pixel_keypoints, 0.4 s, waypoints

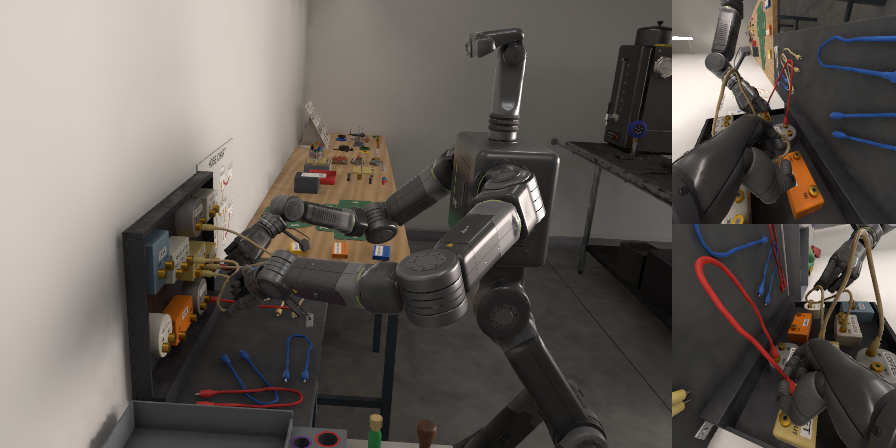R -268 122 1503, -76 62 22, -3 30 -95, 0, tips 17 38 106, 19 55 108, 7 45 62, -11 43 56, -22 42 51. L -221 178 1258, -78 53 33, -20 28 -94, 5, tips 18 -32 106, 18 -62 108, 6 -43 74, -10 -40 66, -21 -39 60. Base. Camera 1513, 4 -95 -29

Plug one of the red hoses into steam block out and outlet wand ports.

R425526499391567499389572499t501507497i501493496m500500501r500500500l501499501 L436583500391630500396622500t500501500i500500500m500500500r500500500l500500500
